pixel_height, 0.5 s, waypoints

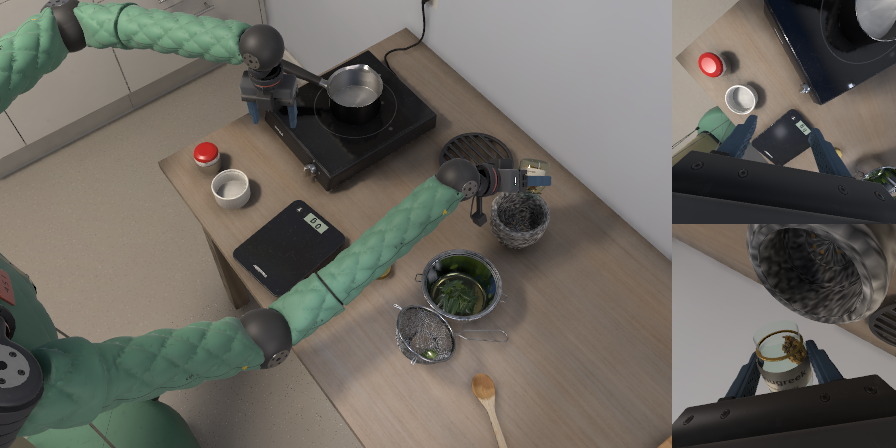R 370 1291 932, 85 44 29, -53 66 54, 60. L -186 1200 1047, 0 100 0, 98 0 -18, 72. Camera 1450, -4 84 54, 100 4 0

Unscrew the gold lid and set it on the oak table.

R530183146511500497491 L273118250500500500500
